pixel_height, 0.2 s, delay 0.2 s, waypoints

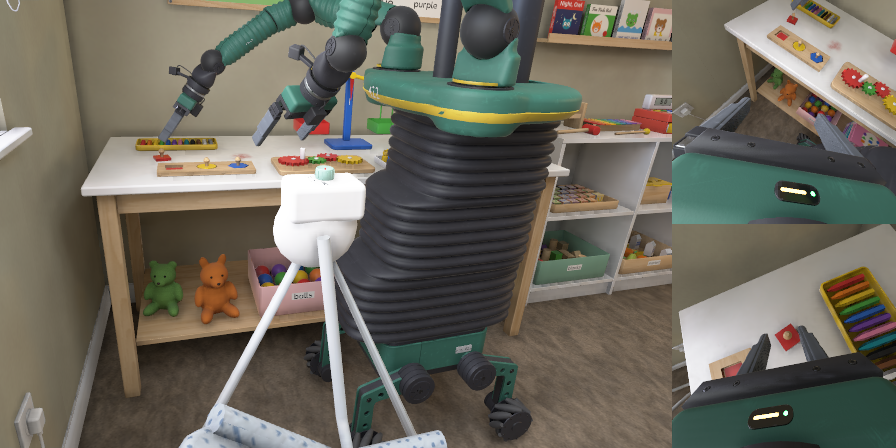R -498 312 1412, -57 82 -8, -13 0 99, 49. L -107 213 1019, -49 71 51, 73 0 69, 110. Base. Camera 912, 2 38 93, 100 -6 0

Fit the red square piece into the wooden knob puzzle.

R164138587500501500500 L280135699 B500500500
